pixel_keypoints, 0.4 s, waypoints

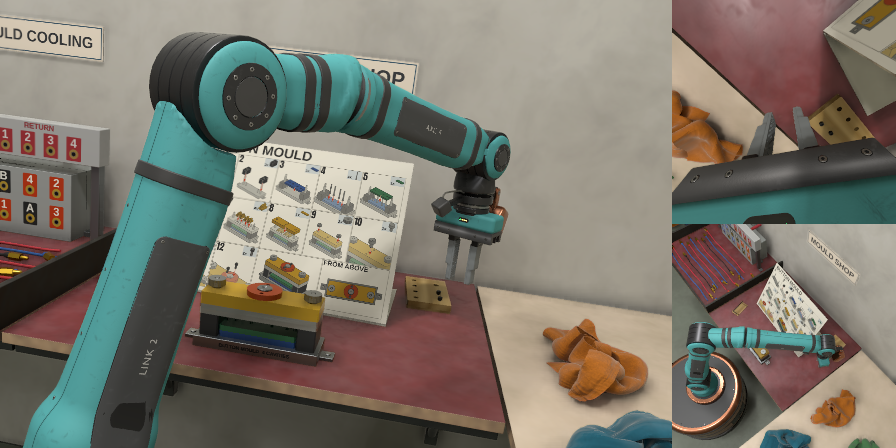R 227 93 1113, -11 96 24, -80 -23 56, 26. Base. Camera 444, 11 -96 -24

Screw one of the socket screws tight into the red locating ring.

R616494596617583604595578585 B500500500
